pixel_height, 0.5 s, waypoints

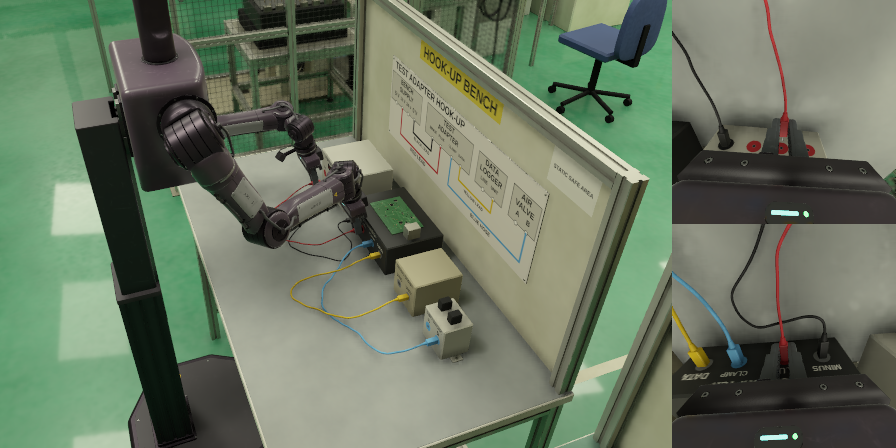R 66 1179 1493, 18 98 6, -36 1 93, 11. L -66 1176 1740, 19 98 8, -37 0 93, 11. Base. Camera 1237, 0 61 79, 100 0 0

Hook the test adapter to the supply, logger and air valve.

R356227058501500499489 L315180059500500500489 B501500500
